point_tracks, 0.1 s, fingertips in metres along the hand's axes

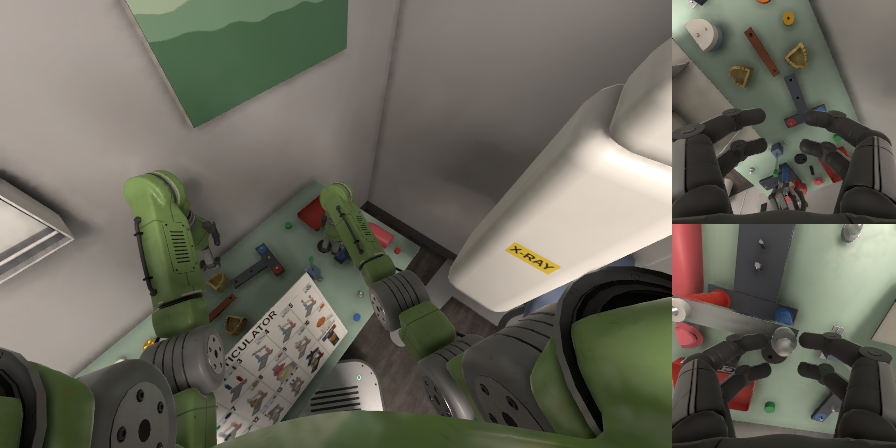R 4 70 873, 0 56 83, -42 75 -51, 29, tips 19 -23 131, 18 23 130, -18 22 131, -18 -22 131. L -339 84 671, 0 56 83, -27 -80 54, 37, tips 18 26 130, 18 -26 131, -18 -26 130, -18 26 130. Base. Head -7 56. Camera 1665, 0 -56 -83
0: (336.1, 223.9, 0.774)
1: (338.8, 237.4, 0.885)
2: (333.1, 248.4, 0.860)
3 thumb: (0.019, -0.023, 0.131)
4 index: (0.018, 0.023, 0.130)
5 middle: (-0.018, 0.022, 0.131)
6 ring: (-0.018, -0.022, 0.131)
10: (189.4, 230.1, 0.572)
11: (211.0, 244.8, 0.686)
12: (211.0, 262.7, 0.656)
13 thumb: (0.018, 0.026, 0.130)
14 index: (0.018, -0.026, 0.131)
15 middle: (-0.018, -0.026, 0.130)
16 ring: (-0.018, 0.026, 0.130)
base: (0.000, 0.000, 0.000)
head: (-0.120, 0.972)

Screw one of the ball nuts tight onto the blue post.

0: (335.9, 225.7, 0.771)
1: (335.9, 238.6, 0.884)
2: (335.3, 250.8, 0.856)
3 thumb: (0.018, -0.023, 0.131)
5 middle: (-0.018, 0.022, 0.130)
6 ring: (-0.018, -0.023, 0.131)
10: (189.4, 230.2, 0.571)
11: (211.0, 244.9, 0.686)
12: (211.0, 262.7, 0.656)
13 thumb: (0.018, 0.026, 0.129)
14 index: (0.018, -0.026, 0.130)
15 middle: (-0.018, -0.025, 0.130)
